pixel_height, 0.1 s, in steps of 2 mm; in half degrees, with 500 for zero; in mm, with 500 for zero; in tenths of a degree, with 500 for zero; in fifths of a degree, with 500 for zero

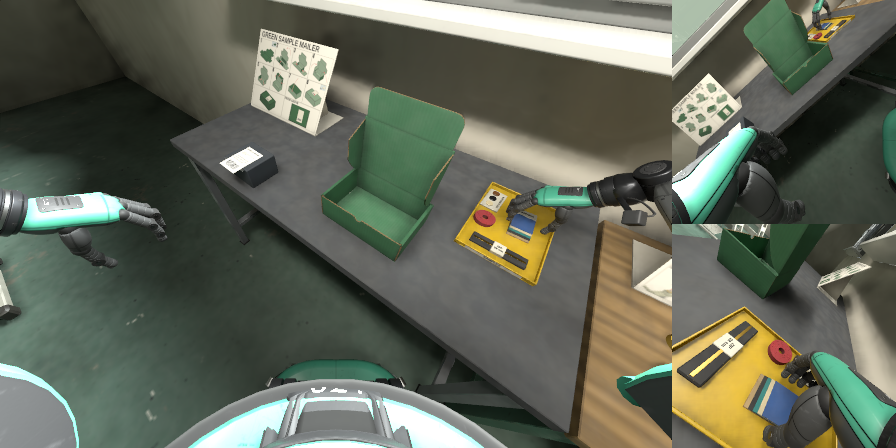R 527 490 372, 0 100 -1, -80 0 60, 68, tips 15 5 124, 21 88 125, 4 88 125, -13 89 122, -27 91 109. L -364 350 210, 0 100 -1, -70 -1 -71, 66, tips 15 -6 124, 21 -88 125, 4 -88 125, -13 -89 121, -27 -91 109. Base. Head 0 47. Camera 1305, 0 80 60, 100 0 0

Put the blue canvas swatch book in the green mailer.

R526223405500500500501t500500500i500499500m500499500r500499500l500500500 L134246478500500500501t500500500i500500500m500500500r500500500 B500500500 E500500
